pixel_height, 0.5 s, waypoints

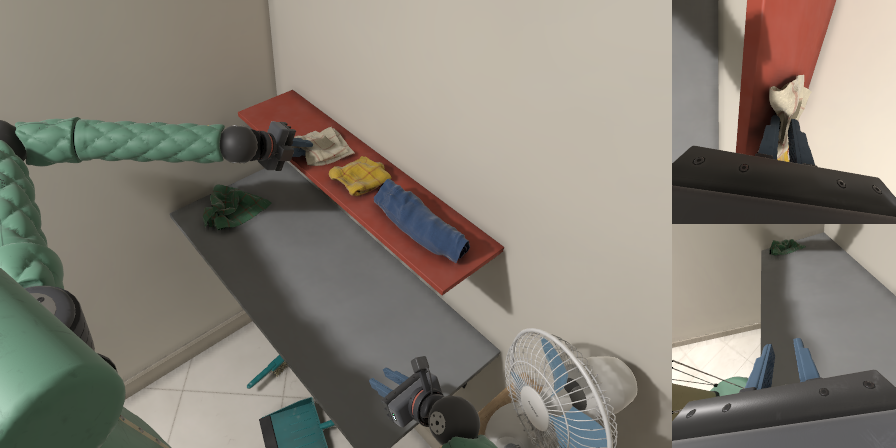R 97 1008 515, -53 53 66, 78 0 63, 28. L -77 823 1056, 70 47 54, 37 -88 29, 14. Base. Camera 1164, 0 72 69, 100 0 0

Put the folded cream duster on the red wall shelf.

R381378155 L300148345500500500504 B500500500
